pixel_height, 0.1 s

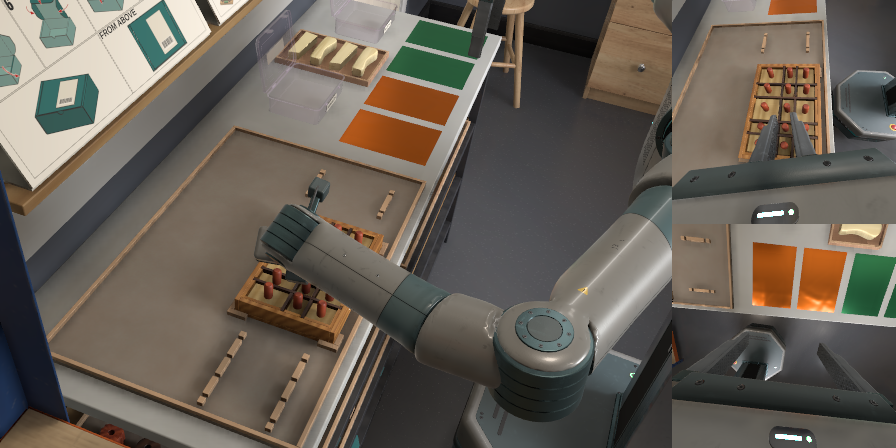R 358 692 1376, 0 100 0, 41 0 91, 128. L 25 852 856, 10 79 61, 99 0 -16, 24. Base. Camera 953, 5 66 75, 100 -8 0

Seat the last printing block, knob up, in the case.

R483035261500500500500 L312253124479500503500
